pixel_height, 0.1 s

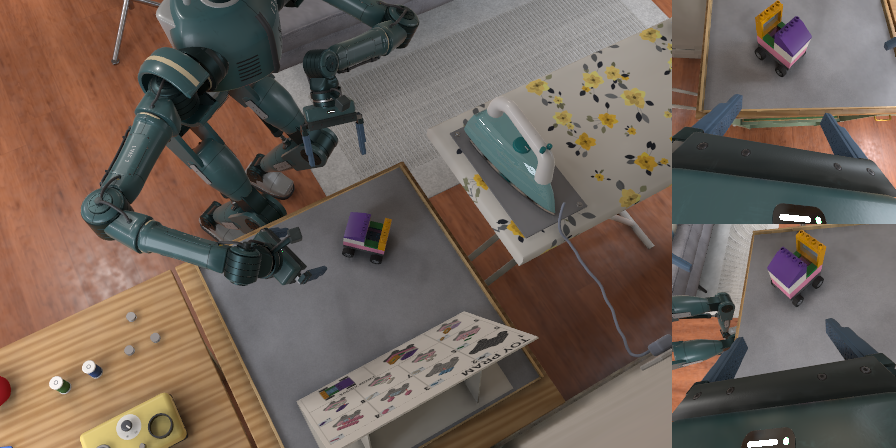R -57 1253 542, 49 75 45, 68 0 -73, 110. L 18 1255 785, 18 75 -64, -96 1 -26, 110. Base. Camera 1391, 1 90 44, 100 -1 0

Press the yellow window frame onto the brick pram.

done
